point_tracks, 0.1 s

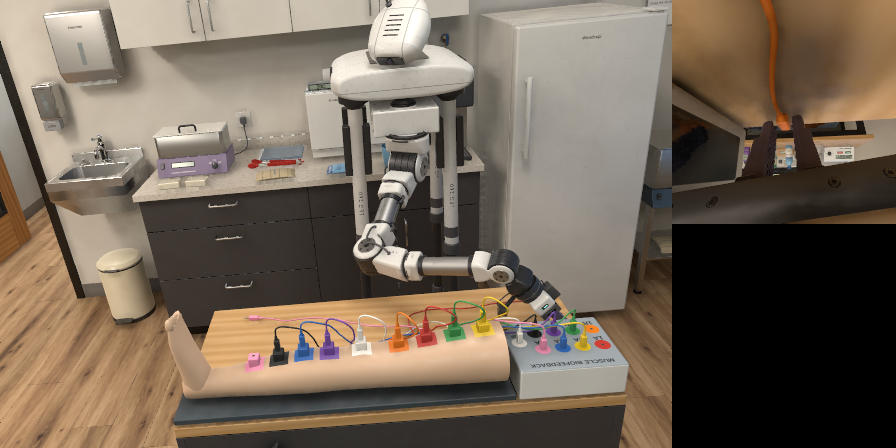R 564 245 1341, 74 65 18, 2 -28 96, 19. Base. Camera 1712, -9 -90 -42
0: (532.0, 292.6, 1.320)
1: (568.5, 326.9, 1.322)
2: (562.3, 319.6, 1.360)
base: (0.000, 0.000, 0.000)

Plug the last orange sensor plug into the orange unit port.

0: (532.0, 292.4, 1.320)
1: (567.0, 325.0, 1.331)
2: (563.7, 321.1, 1.351)
